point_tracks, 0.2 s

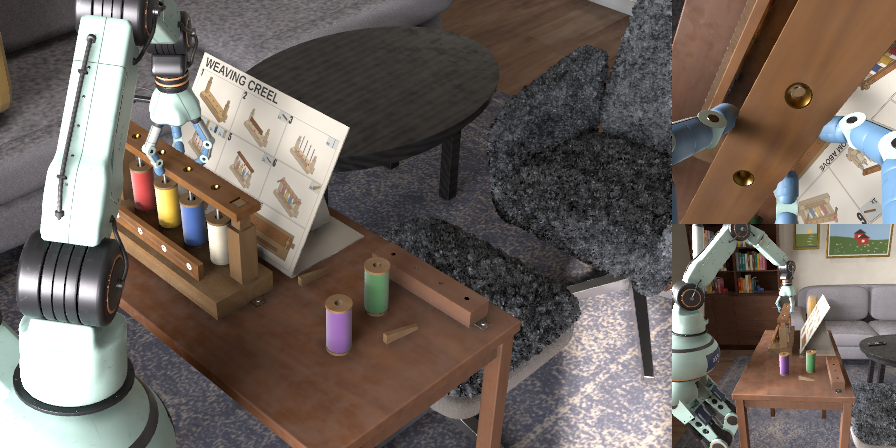R -285 -119 1946, 0 82 57, 72 -40 57, 59, tips 0 -45 147, 27 20 145, -28 20 145. Base. Camera 1229, 0 -82 -58
0: (173.3, 99.8, 1.877)
1: (161.7, 165.8, 1.923)
2: (196.2, 150.2, 1.968)
3: (0.000, -0.045, 0.147)
4: (0.027, 0.020, 0.145)
5: (-0.028, 0.020, 0.145)
base: (0.000, 0.000, 0.000)

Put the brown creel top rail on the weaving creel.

0: (173.3, 104.2, 1.882)
1: (165.0, 168.4, 1.933)
2: (192.8, 155.7, 1.969)
3: (0.000, -0.025, 0.143)
4: (0.026, 0.006, 0.142)
5: (-0.029, 0.009, 0.144)
